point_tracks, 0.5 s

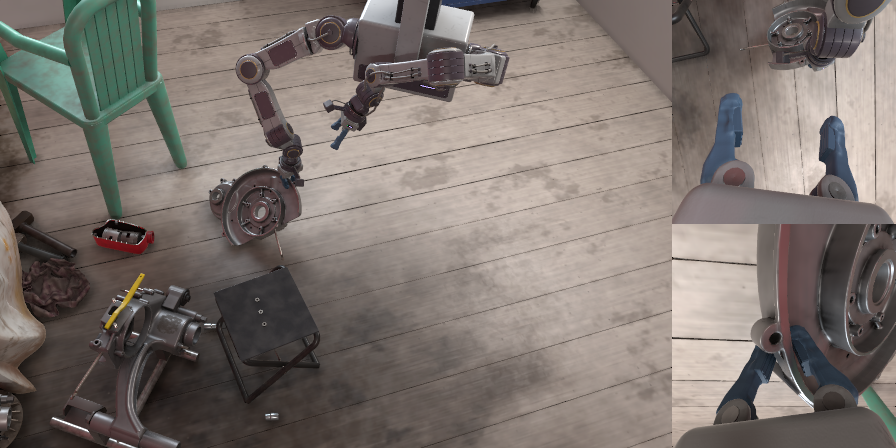R -156 -137 2091, -11 59 80, -79 44 -43, 8. L -1 -257 1829, -52 56 64, 1 -74 67, 72. Base. Camera 1759, 6 -61 -79
0: (289.9, 157.7, 1.995)
1: (291.6, 180.2, 2.097)
2: (284.7, 183.7, 2.085)
10: (357.1, 106.7, 1.752)
11: (334.9, 124.7, 1.860)
12: (334.5, 145.3, 1.798)
base: (0.000, 0.000, 0.000)

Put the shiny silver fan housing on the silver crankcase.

0: (249.0, 146.1, 1.913)
1: (263.7, 172.0, 2.003)
2: (258.0, 174.7, 2.001)
10: (356.7, 106.5, 1.752)
11: (334.5, 124.5, 1.860)
12: (334.1, 145.0, 1.799)
